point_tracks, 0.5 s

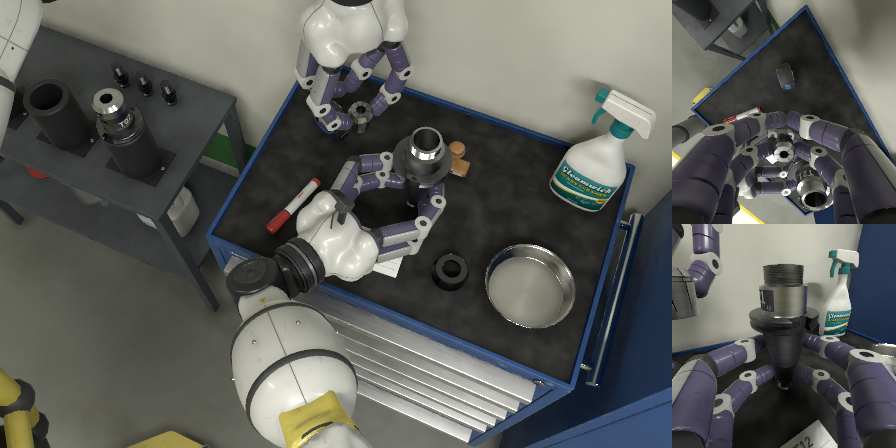R 135 -68 1087, 75 -52 42, 66 68 -34, 54, tips 29 -39 235, 29 41 235, -29 32 234, -29 -31 233. L 26 -205 1019, 2 45 89, 88 -43 20, 0, tips 29 13 228, 29 -8 226, -29 -28 233, -29 29 233. Camera 1987, -1 -43 -90
0: (362.0, 219.6, 1.037)
1: (397.3, 170.8, 1.099)
2: (426.6, 198.4, 1.075)
3: (0.029, -0.039, 0.235)
4: (0.029, 0.041, 0.235)
5: (-0.029, 0.032, 0.234)
6: (-0.029, -0.031, 0.233)
10: (350.9, 47.1, 0.912)
11: (356.0, 96.2, 1.020)
12: (345.4, 100.9, 1.017)
13: (0.029, 0.013, 0.228)
14: (0.029, -0.008, 0.226)
15: (-0.029, -0.028, 0.233)
16: (-0.029, 0.029, 0.233)

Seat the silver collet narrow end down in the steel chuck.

0: (362.0, 219.6, 1.037)
1: (400.4, 173.4, 1.097)
2: (423.7, 195.5, 1.077)
3: (0.029, -0.026, 0.232)
4: (0.029, 0.021, 0.229)
5: (-0.029, 0.024, 0.232)
6: (-0.029, -0.024, 0.231)
10: (386.8, 25.9, 0.833)
11: (387.9, 81.3, 0.942)
12: (376.5, 86.3, 0.938)
13: (0.029, 0.011, 0.227)
14: (0.029, -0.004, 0.224)
15: (-0.029, -0.001, 0.223)
16: (-0.029, 0.002, 0.223)
